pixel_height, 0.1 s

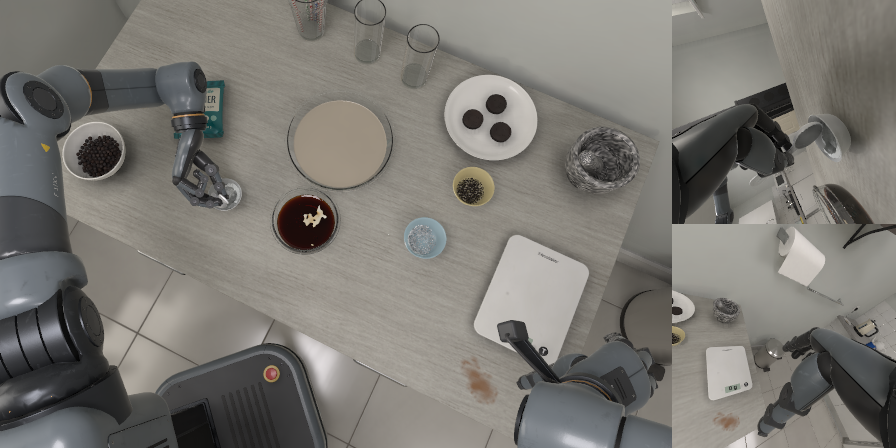R 275 647 -16, 0 100 0, 95 0 32, 96, tips 17 -13 122, 29 106 123, 6 107 125, -18 107 121. L -243 968 294, 66 42 -62, 71 -10 69, 0, tips 17 -39 123, 24 -55 124, 6 -53 123, -14 -43 57. Camera 1053, -1 97 24, 100 1 0

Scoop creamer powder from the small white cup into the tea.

R573366406 L216200080501500500500t502488496i500506497m500506497r500500500
